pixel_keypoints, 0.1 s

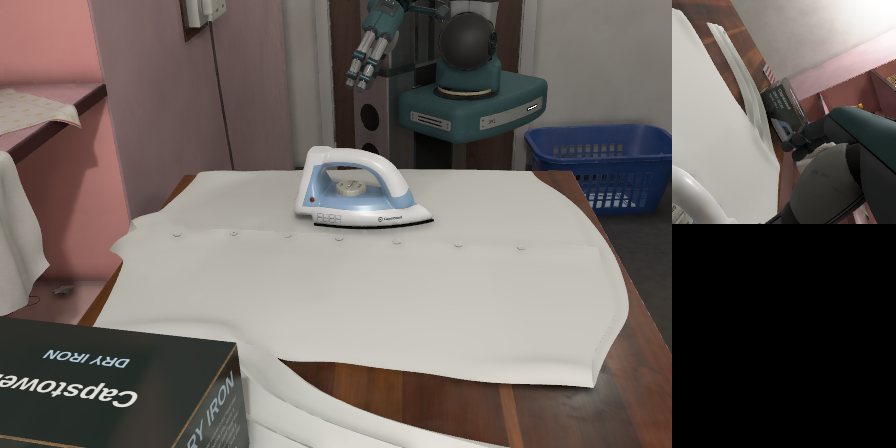R 44 -225 1154, -35 90 26, -20 20 -96, 90, tips 15 -6 124, 21 99 126, 4 99 125. Camera 533, -5 -90 -44

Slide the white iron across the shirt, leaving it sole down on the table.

done
